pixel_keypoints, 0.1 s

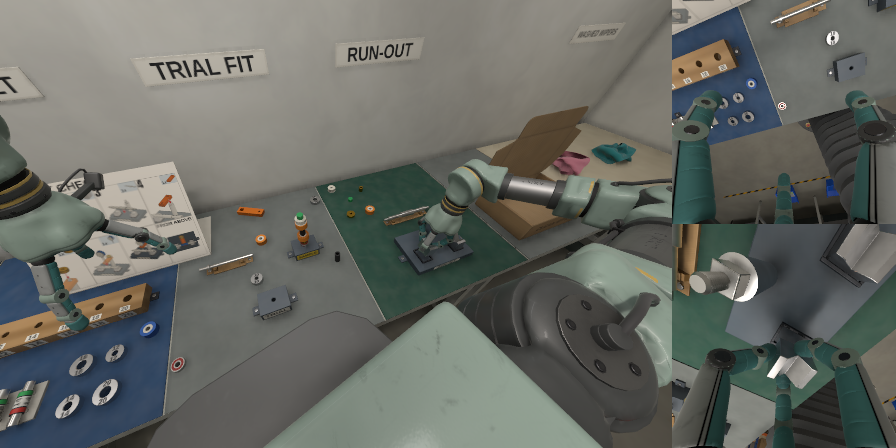R 275 61 682, -14 67 73, 35 72 -60, 25, tips 0 -18 144, 19 10 145, -20 11 145. L -366 77 369, -1 68 73, 83 -40 38, 142, tips 0 82 147, 71 -41 147, -71 -41 147. Base. Camera 614, 0 -68 -73

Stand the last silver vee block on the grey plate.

R607491515585526506591537520t500524486i462482471m539483470 L209493502 B500500500
